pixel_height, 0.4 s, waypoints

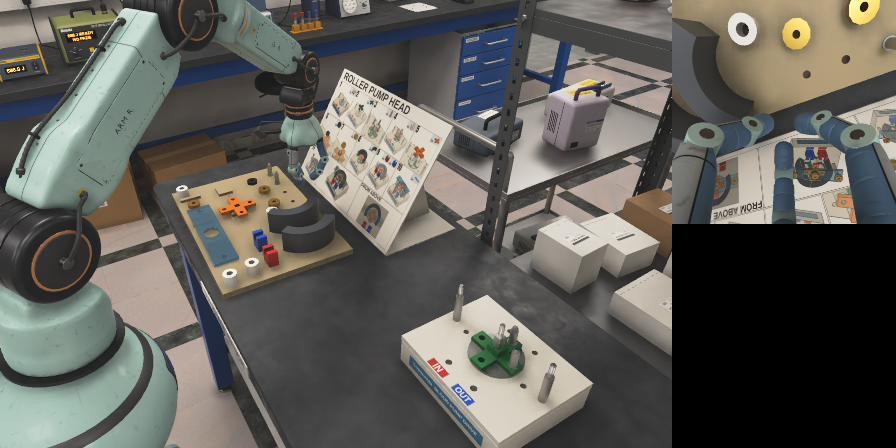R -90 590 1039, 0 100 0, 40 0 92, 22, tips 0 -19 146, 16 9 147, -16 9 146. Base. Camera 691, -2 58 82, 100 3 0

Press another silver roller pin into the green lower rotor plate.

R275163070500463500501t500500500i500500500m501500500 B500500500
